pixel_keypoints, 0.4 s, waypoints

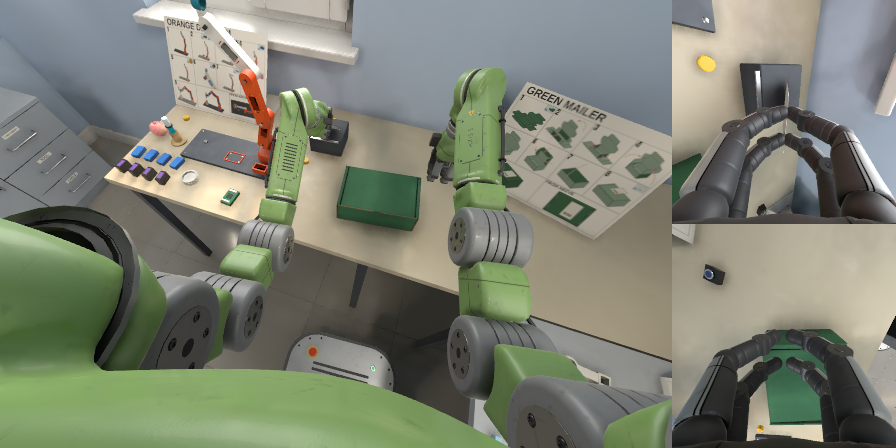R 284 -139 737, 0 49 87, -20 85 -48, 4, tips 18 -10 147, 18 10 147, -18 9 146, -18 -10 147. L -39 -313 823, 19 -23 95, 19 -94 -27, 0, tips 18 9 146, 18 -3 145, -18 -5 146, -18 7 146. Base. Camera 722, 0 -49 -87

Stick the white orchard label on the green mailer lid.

R615378498599418502599432497i500500500m500500500r500501499 L497352413506355426504366426t500491496i500513493m500515493r500486494 B500500500
